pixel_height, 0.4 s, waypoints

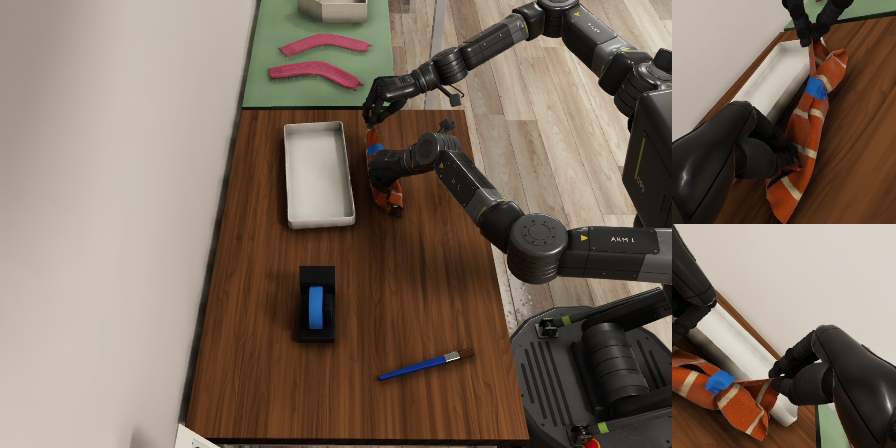R 72 977 1228, -55 83 -11, -77 -55 -31, 0, tips 16 42 125, 25 49 125, 5 48 126, -10 43 56, -22 42 51. L 102 1047 1087, -6 99 14, 87 12 -48, 0, tips 14 -45 124, 23 -50 126, 3 -46 124, -10 -43 56, -22 -42 51. Base. Camera 1078, -1 74 68, 100 1 0

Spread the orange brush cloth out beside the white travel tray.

R369118110500500500501t502523490i495489495m500489493r500500500l501500501 L385184027500500500500t504479490i497512495m503508496r500500500l500500500 B500500500
